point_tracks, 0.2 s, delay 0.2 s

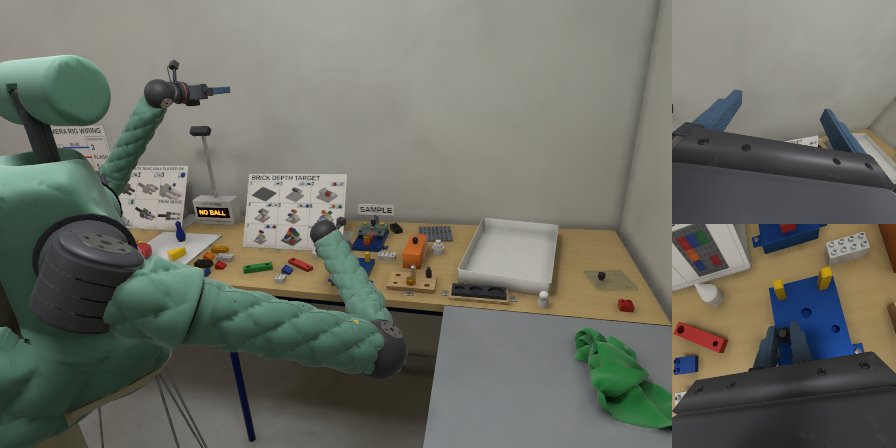R 19 121 1526, 25 43 87, 95 4 -30, 18. L -410 -457 1524, 62 -29 73, 78 20 -59, 110. Base. Camera 767, -9 -92 -39
0: (331.3, 244.8, 1.423)
1: (335.2, 258.2, 1.532)
2: (345.9, 258.9, 1.521)
10: (183.5, 91.1, 1.436)
11: (226.4, 88.9, 1.485)
12: (202.6, 88.1, 1.562)
base: (0.000, 0.000, 0.000)

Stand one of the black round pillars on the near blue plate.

0: (331.3, 246.6, 1.426)
1: (337.8, 260.1, 1.533)
2: (343.4, 260.4, 1.527)
10: (183.4, 91.1, 1.436)
11: (226.4, 88.9, 1.485)
12: (202.5, 88.1, 1.562)
